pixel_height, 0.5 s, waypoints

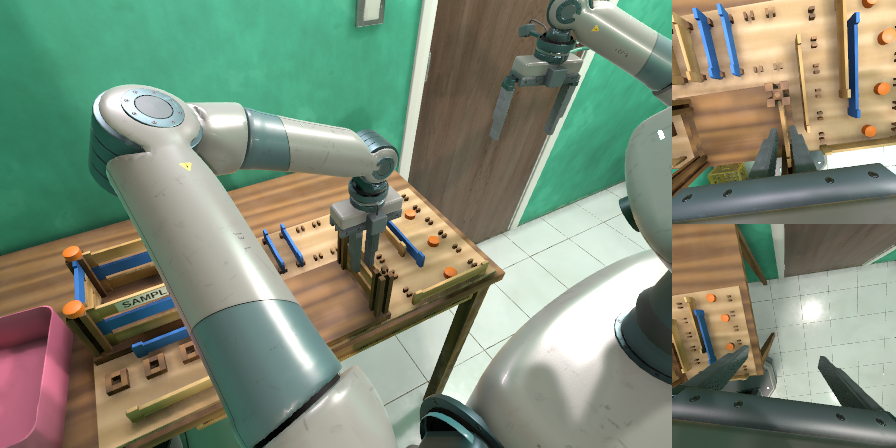R 437 449 807, 0 100 0, 98 0 19, 128. L 60 606 537, 0 100 0, 89 0 46, 22. Camera 713, 1 68 73, 100 -1 0

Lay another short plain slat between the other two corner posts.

R521130264500500500500 L323232168501501500500
